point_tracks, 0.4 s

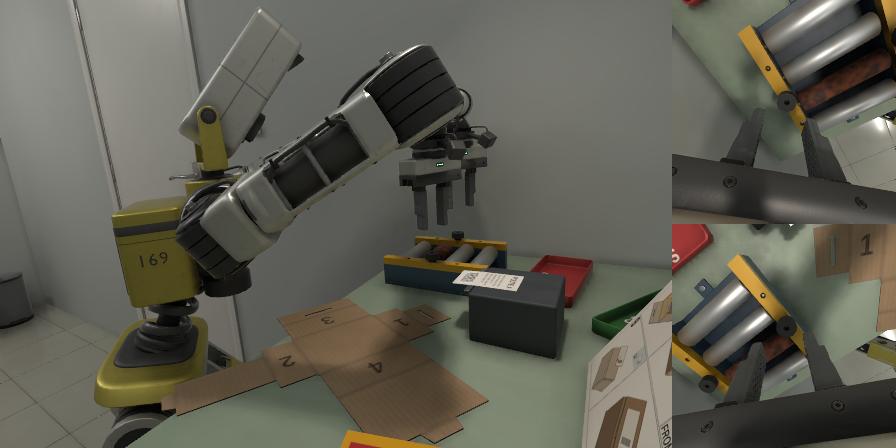R 183 -6 708, 10 97 21, -87 19 -46, 39. L 274 -49 831, 10 97 21, -98 13 -16, 39. Base. Camera 301, -9 -97 -21
0: (428.9, 156.1, 0.683)
1: (442.9, 217.3, 0.722)
2: (419.7, 222.9, 0.695)
10: (456.7, 146.0, 0.806)
11: (445.9, 202.5, 0.827)
12: (470.4, 199.2, 0.836)
base: (0.000, 0.000, 0.000)

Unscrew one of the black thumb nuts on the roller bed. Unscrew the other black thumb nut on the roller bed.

0: (428.0, 176.6, 0.692)
1: (446.3, 238.0, 0.714)
2: (415.1, 240.2, 0.720)
10: (455.5, 164.4, 0.816)
11: (443.0, 218.5, 0.850)
12: (470.5, 217.7, 0.833)
